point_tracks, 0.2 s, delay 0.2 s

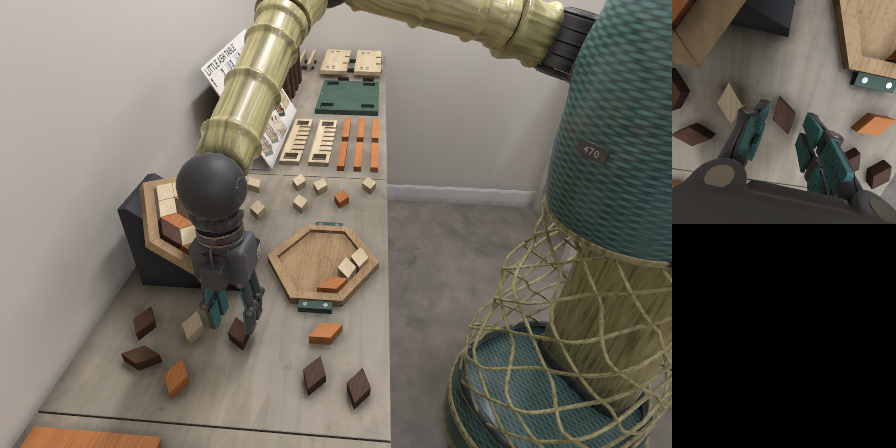R -159 140 706, 0 81 58, 98 11 -15, 45. Base. Camera 584, 0 -81 -58
0: (223.5, 252.6, 0.636)
1: (215.0, 308.6, 0.711)
2: (254.1, 314.3, 0.701)
base: (0.000, 0.000, 0.000)

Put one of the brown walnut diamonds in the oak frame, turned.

0: (224.5, 256.3, 0.642)
1: (216.0, 311.5, 0.717)
2: (254.9, 317.1, 0.707)
